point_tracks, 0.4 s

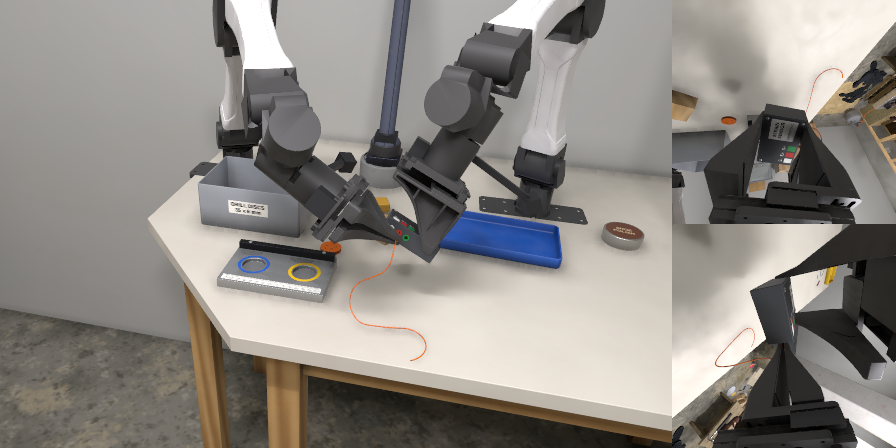R 75 17 718, 78 63 1, 60 -74 -31, 2. L 131 24 756, -50 81 30, -17 24 -95, 49. Camera 483, 4 -87 -49
0: (321.3, 178.0, 0.717)
1: (387.0, 242.1, 0.722)
2: (397.9, 229.6, 0.715)
10: (480.1, 167.2, 0.721)
11: (429.6, 247.8, 0.723)
12: (429.9, 233.9, 0.789)

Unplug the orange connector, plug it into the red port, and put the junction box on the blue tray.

0: (321.3, 177.0, 0.718)
1: (388.4, 239.3, 0.722)
2: (397.9, 228.0, 0.716)
10: (480.0, 167.2, 0.721)
11: (429.6, 246.7, 0.728)
12: (429.8, 234.8, 0.785)
